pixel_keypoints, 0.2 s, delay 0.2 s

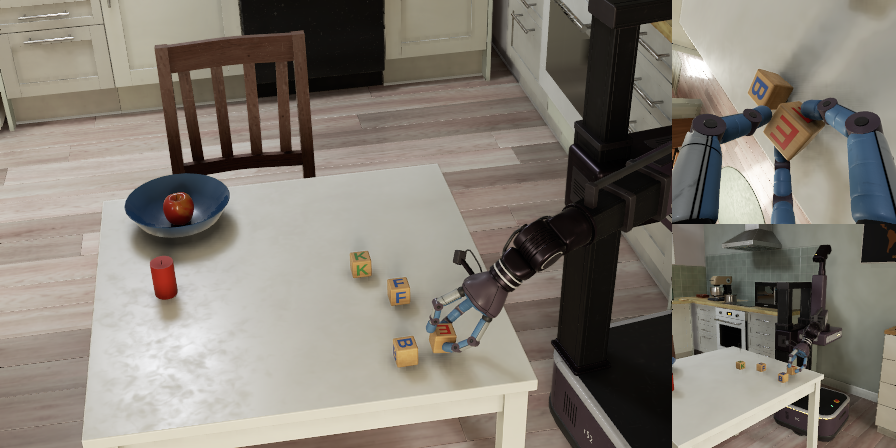R 195 202 1940, -68 66 30, 72 53 46, 37, tips 0 -22 146, 26 12 146, -26 12 146. Camera 1280, -5 -84 -54

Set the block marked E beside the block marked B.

R649599500596655503611670499t500505498i489496497m510494496
